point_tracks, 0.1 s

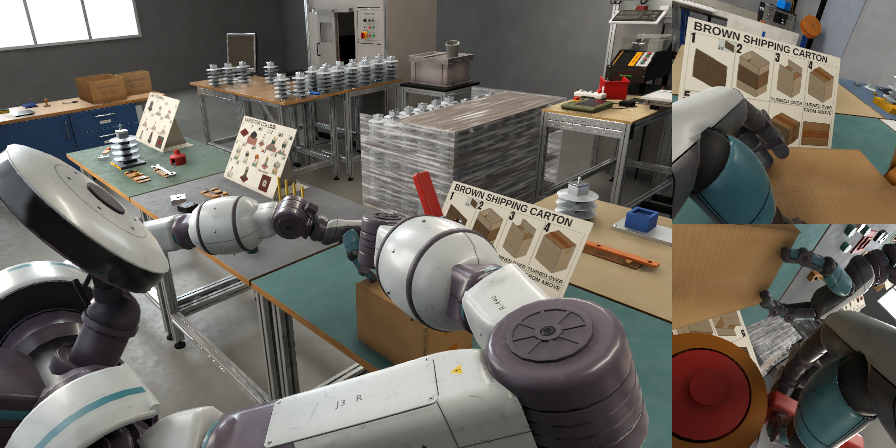R 200 -1 1103, 79 -29 54, -52 13 84, 16, tips 22 41 153, 33 77 154, 8 79 154. L 115 100 1268, 57 78 -26, -77 40 -51, 70, tips 22 -13 153, 30 -103 155, 6 -103 155. Base. Camera 796, -5 -91 -41
0: (389.4, 240.5, 1.038)
1: (438.4, 221.2, 1.087)
2: (426.4, 223.5, 1.118)
3: (0.022, 0.041, 0.153)
4: (0.033, 0.077, 0.154)
5: (0.008, 0.079, 0.154)
10: (354.3, 225.7, 1.299)
11: (369.8, 273.7, 1.246)
12: (397.2, 257.1, 1.291)
13: (0.022, -0.013, 0.153)
14: (0.030, -0.103, 0.155)
15: (0.006, -0.103, 0.155)
base: (0.000, 0.000, 0.000)

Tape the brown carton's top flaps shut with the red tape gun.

0: (381.1, 235.4, 1.056)
1: (427.3, 217.3, 1.111)
2: (420.5, 218.6, 1.129)
3: (0.022, 0.063, 0.145)
4: (0.032, 0.067, 0.151)
5: (0.008, 0.066, 0.149)
10: (355.2, 228.5, 1.302)
11: (370.2, 276.9, 1.248)
12: (398.2, 259.9, 1.295)
13: (0.018, -0.012, 0.153)
15: (0.004, -0.104, 0.156)
